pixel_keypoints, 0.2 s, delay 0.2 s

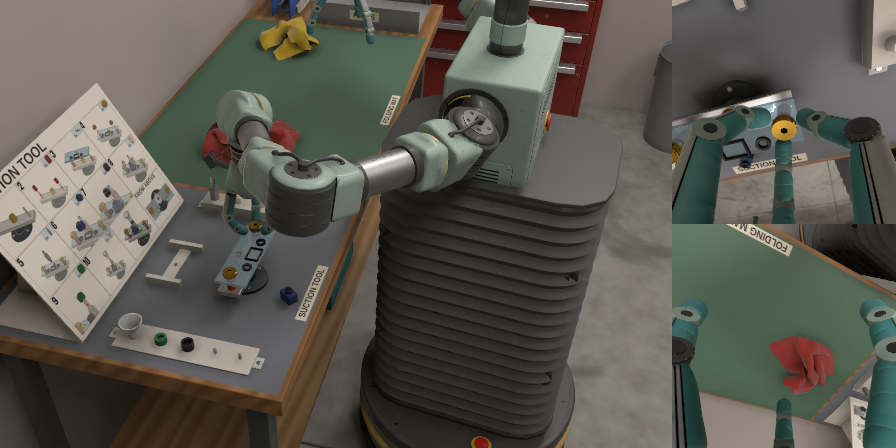R 24 -447 1718, 0 78 62, -36 58 -73, 142, tips 0 -82 147, 71 41 147, -71 41 147. L -153 0 1440, 1 78 63, 2 -63 78, 28, tips 0 22 146, 19 -12 146, -19 -11 146. Base. Camera 1784, 0 -78 -63

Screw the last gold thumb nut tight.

R510134500522183500496225500 L413421500406492494430505507t500500500i500500500m500500500 B500500500
